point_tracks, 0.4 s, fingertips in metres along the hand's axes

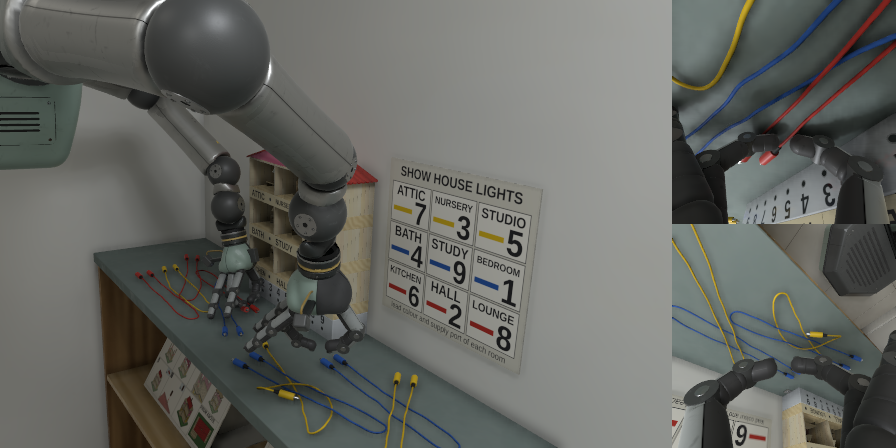R -23 189 911, 0 87 49, -98 -8 16, 13, tips 0 -16 128, 23 103 129, 0 14 131, -23 103 129. L -203 189 1400, 18 98 9, 45 -16 88, 9, tips 0 15 128, 23 -103 129, 0 -12 129, -23 -103 129. Base. Camera 542, 4 -97 -25
0: (318.4, 283.0, 0.853)
1: (330.5, 350.2, 0.909)
2: (309.2, 347.7, 0.914)
3 thumb: (0.000, -0.016, 0.128)
4 index: (0.023, 0.103, 0.129)
5 middle: (0.000, 0.014, 0.131)
6 ring: (-0.023, 0.103, 0.129)
10: (236.6, 254.2, 1.389)
11: (250.4, 303.2, 1.413)
12: (243.0, 306.8, 1.388)
13 thumb: (0.000, 0.015, 0.128)
14 index: (0.023, -0.103, 0.129)
15 middle: (0.000, -0.012, 0.129)
16 ring: (-0.023, -0.103, 0.129)
base: (0.000, 0.000, 0.000)

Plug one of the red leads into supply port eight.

0: (318.8, 283.2, 0.853)
1: (330.9, 350.4, 0.909)
2: (309.5, 347.9, 0.914)
5 middle: (0.000, 0.015, 0.131)
10: (239.6, 258.8, 1.379)
11: (254.0, 307.8, 1.405)
12: (245.3, 312.2, 1.375)
13 thumb: (0.000, 0.016, 0.129)
14 index: (0.023, -0.102, 0.129)
15 middle: (0.000, -0.016, 0.132)
16 ring: (-0.023, -0.102, 0.129)
